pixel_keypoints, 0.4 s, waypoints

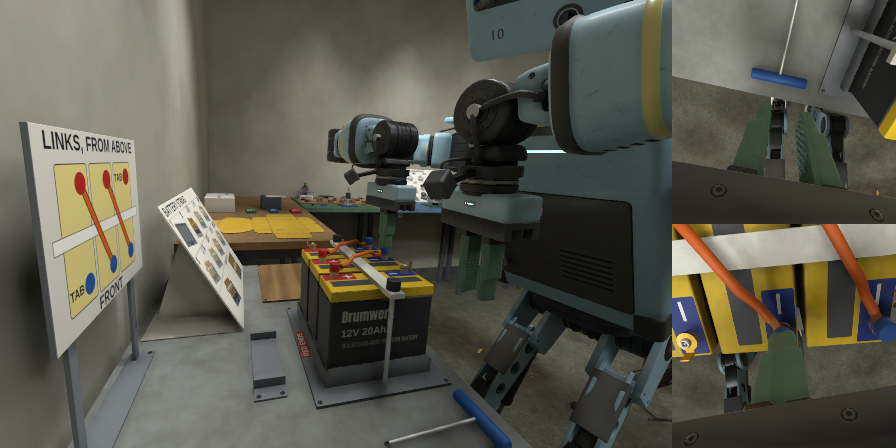R 104 37 659, -6 98 18, -42 -19 89, 0. L 181 79 403, -1 98 21, -29 -21 93, 22. Base. Camera 352, 5 -98 -19

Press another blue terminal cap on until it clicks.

R552437505550523506545519505 L648451498627581499650601499 B500500500
